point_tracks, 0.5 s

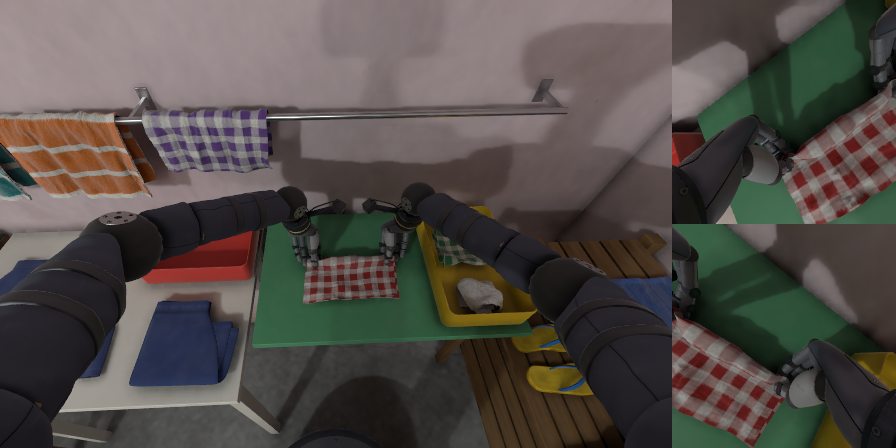R 135 93 817, -8 94 33, -10 -34 93, 0, tips 16 40 123, 22 52 126, 4 49 125, -12 49 121, -27 49 110. L -54 99 810, 14 93 34, -2 35 -94, 0, tips 15 -40 123, 22 -53 125, 4 -50 125, -13 -45 121, -27 -48 109. Base. Head 0 50. Camera 1528, 0 -64 -77
0: (392.1, 215.2, 0.776)
1: (386.5, 259.5, 0.807)
2: (384.6, 256.1, 0.826)
3: (0.016, 0.040, 0.123)
4: (0.022, 0.052, 0.126)
5: (0.004, 0.049, 0.125)
6: (-0.012, 0.049, 0.121)
7: (-0.027, 0.049, 0.110)
10: (307.2, 218.1, 0.769)
11: (314.4, 262.2, 0.801)
12: (315.0, 258.7, 0.820)
13: (0.015, -0.040, 0.123)
14: (0.022, -0.053, 0.125)
15: (0.004, -0.050, 0.125)
16: (-0.013, -0.045, 0.121)
17: (-0.027, -0.048, 0.109)
base: (0.000, 0.000, 0.000)
head: (0.000, 0.874)

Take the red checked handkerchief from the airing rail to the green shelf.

0: (391.7, 212.9, 0.780)
1: (385.9, 256.5, 0.815)
2: (384.0, 253.0, 0.833)
3: (0.017, 0.055, 0.118)
4: (0.021, 0.042, 0.121)
5: (0.004, 0.045, 0.123)
10: (307.1, 215.9, 0.773)
11: (314.5, 259.2, 0.809)
12: (315.1, 255.6, 0.828)
13: (0.016, -0.053, 0.118)
14: (0.021, -0.043, 0.121)
15: (0.005, -0.046, 0.123)
17: (-0.027, -0.049, 0.109)
head: (0.002, 0.874)
